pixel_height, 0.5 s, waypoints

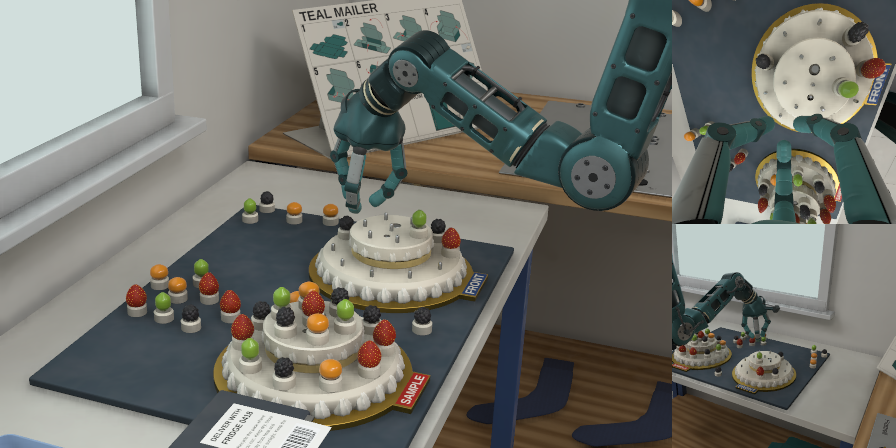R 40 531 1315, -10 99 12, 66 15 -74, 27, tips 0 -22 152, 19 11 152, -19 11 152. Base. Camera 684, 0 40 92, 100 -1 0

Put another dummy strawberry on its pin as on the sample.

R253228119505487506499t500500500i500500500m500500500 B500500500
